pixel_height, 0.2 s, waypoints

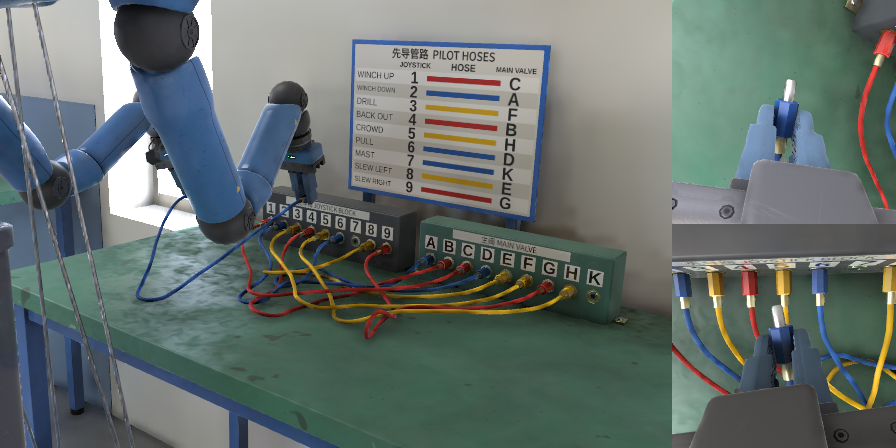R -56 343 1572, 17 94 30, 87 0 -49, 17. L -326 363 1697, 34 91 22, 87 -22 -43, 17. Base. Camera 495, 1 25 97, 100 -2 0

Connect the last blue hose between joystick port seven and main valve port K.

R326199151500496500483 L191188137502496505483 B500500500
